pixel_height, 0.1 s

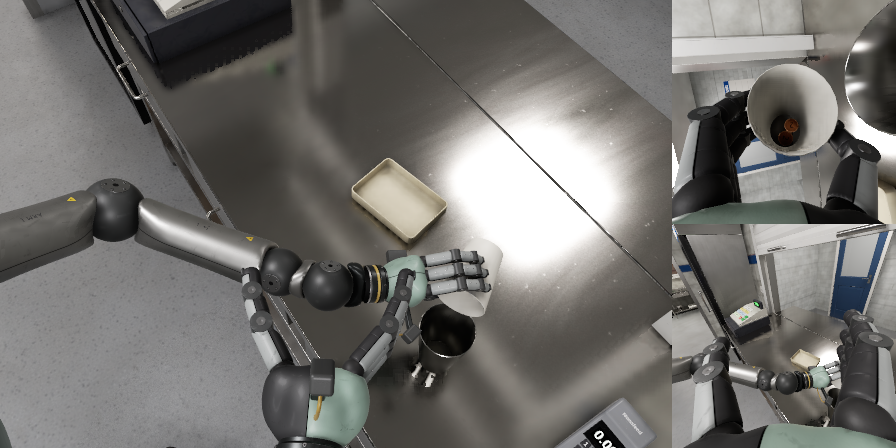R -16 509 223, 8 7 99, 100 3 -9, 126, tips 0 -75 145, 23 74 147, 0 74 147, -23 74 147. L 202 844 384, 97 22 13, -23 97 9, 63, tips 0 47 145, 23 -33 146, 0 -35 147, -23 -31 147. Camera 1069, -1 86 50, 100 1 0

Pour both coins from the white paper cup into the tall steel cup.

R326288560500500500500 L466284225518504498485t500496500i500502500m500502500r500501500
